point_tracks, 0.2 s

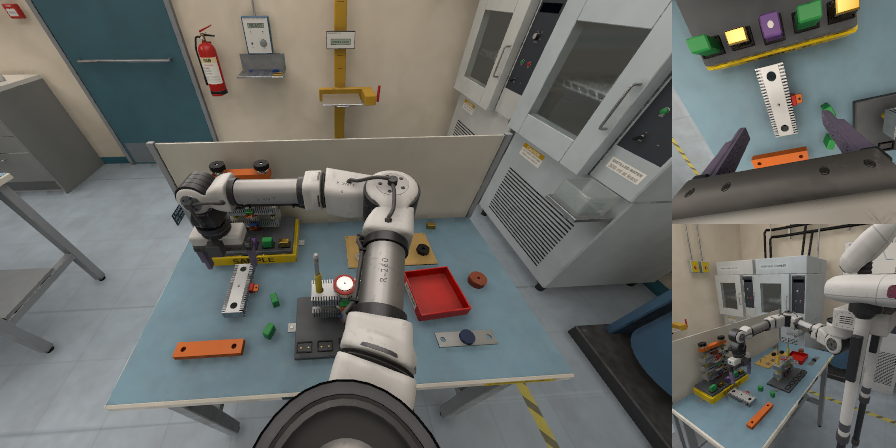R -267 100 632, -1 72 69, 100 -3 5, 101. Base. Camera 645, 0 -72 -69
0: (215.9, 229.0, 0.549)
1: (207.1, 262.8, 0.629)
2: (255.1, 260.9, 0.635)
base: (0.000, 0.000, 0.000)

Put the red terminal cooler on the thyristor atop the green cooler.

0: (221.7, 240.5, 0.576)
1: (212.5, 271.4, 0.657)
2: (258.4, 269.6, 0.663)
